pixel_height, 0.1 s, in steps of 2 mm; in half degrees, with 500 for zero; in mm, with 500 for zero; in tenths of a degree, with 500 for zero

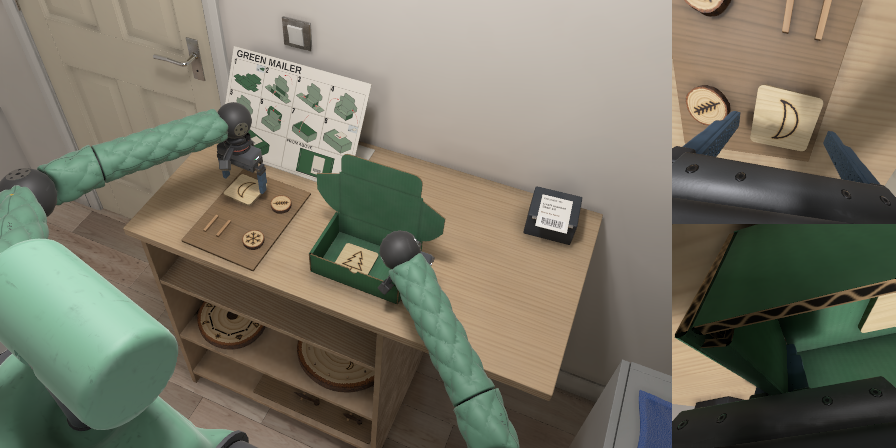R 170 1266 994, 24 84 48, -90 1 44, 9. L -269 1235 1262, 0 100 0, -87 0 50, 110. Base. Camera 2172, -1 75 67, 100 2 0

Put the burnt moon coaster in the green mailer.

R413263452501500499491 L244186456500500500500 B500500500
